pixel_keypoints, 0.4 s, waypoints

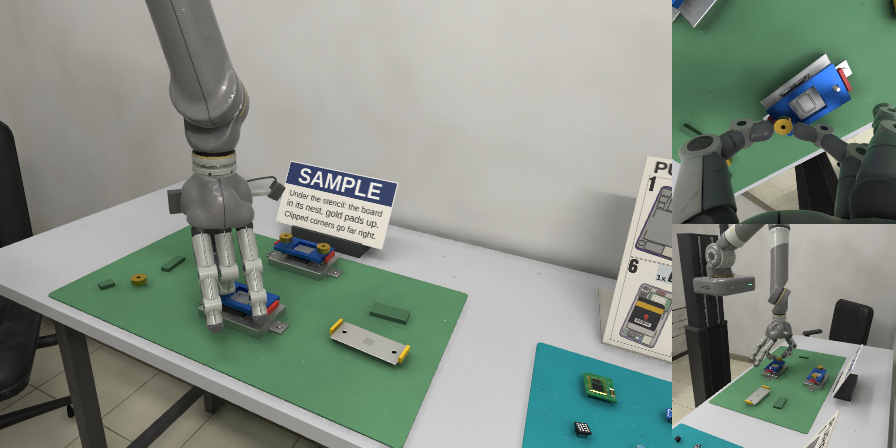R -178 87 713, -6 91 40, 41 39 -83, 23, tips 0 -25 158, 30 117 163, 0 21 160, -30 117 163. Camera 1254, 6 -91 -41

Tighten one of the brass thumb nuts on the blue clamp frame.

R382475501374578482397584522t500501500i500507494m500500500r500507495
